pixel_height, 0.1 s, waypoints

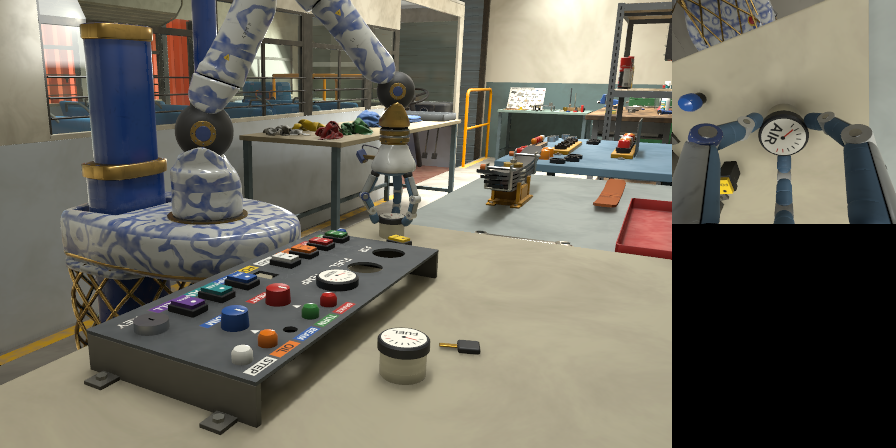R 118 278 1186, 0 100 0, 97 0 23, 54, tips 0 -35 147, 30 17 147, -31 18 147. Base. Camera 322, 0 24 97, 100 -1 0

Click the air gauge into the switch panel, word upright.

R391211052500501500483t500510497i489494496m512492496 B500500500
